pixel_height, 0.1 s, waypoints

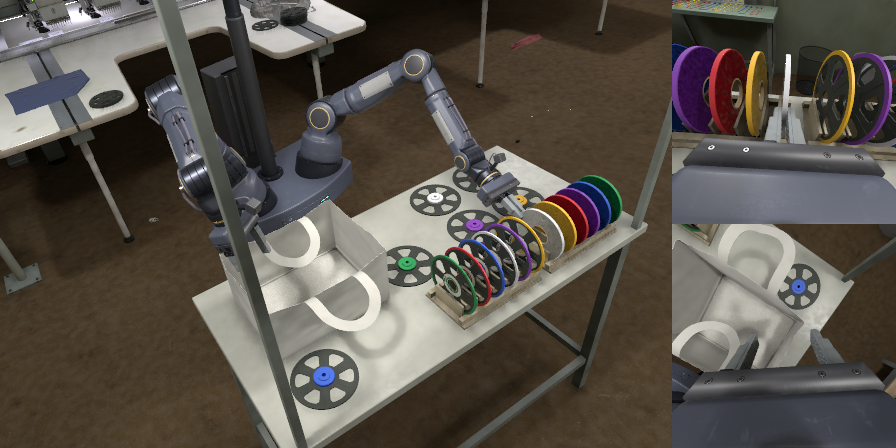R -263 774 837, 29 95 -10, -34 0 -94, 75. L 404 964 1141, 50 38 -78, -84 1 -54, 6. Base. Camera 1051, -7 63 77, 99 11 0

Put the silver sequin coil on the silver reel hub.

R262282252500482503500 L520213088500500499499 B500500500
